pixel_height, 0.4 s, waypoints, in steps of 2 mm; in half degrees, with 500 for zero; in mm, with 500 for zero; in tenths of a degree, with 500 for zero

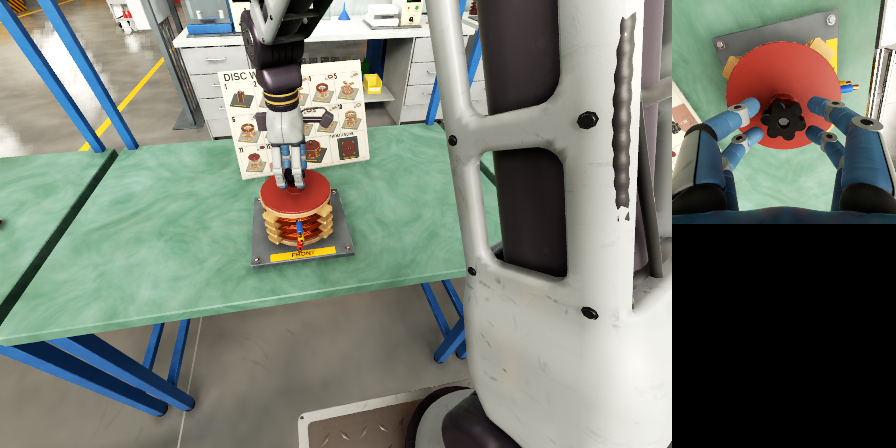R -94 357 498, 1 100 0, 1 0 -100, 50, tips 19 -33 147, 18 33 146, -18 33 147, -18 -33 147. Base. Camera 1374, 0 72 69, 100 0 0

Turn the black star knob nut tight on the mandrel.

R292172509500461500501t500500500i500500500m500500500r500501500 B500500500
